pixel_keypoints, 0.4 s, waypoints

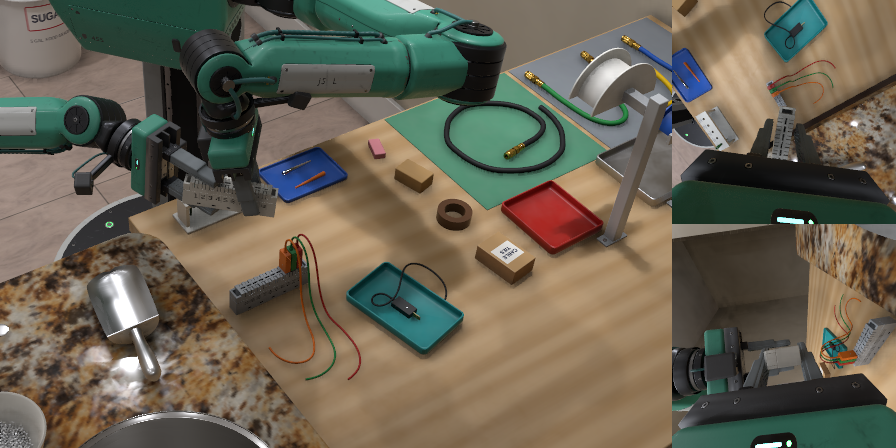R -167 -42 1385, 82 48 -32, -15 71 68, 39. L -112 -37 1386, 16 73 66, -7 68 -73, 32. Camera 1973, 7 -73 -68

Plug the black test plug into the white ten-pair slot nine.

R306390500376431502373472497 L401350499419481495424434502
